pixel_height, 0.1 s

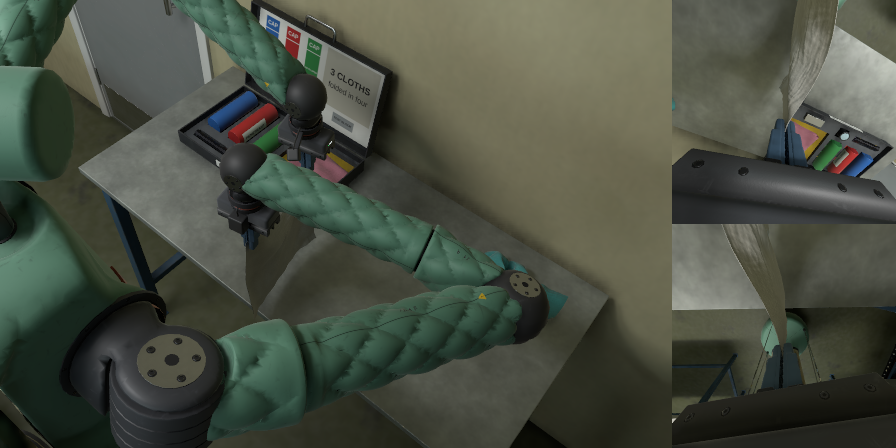R -135 1021 739, -2 100 -3, 89 0 -46, 2. L -28 1021 945, 3 100 5, -89 0 46, 2. Base. Camera 1317, 3 79 61, 100 -3 0

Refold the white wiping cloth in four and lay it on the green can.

R238237293500513500501 L306167294500513501502 B500500500
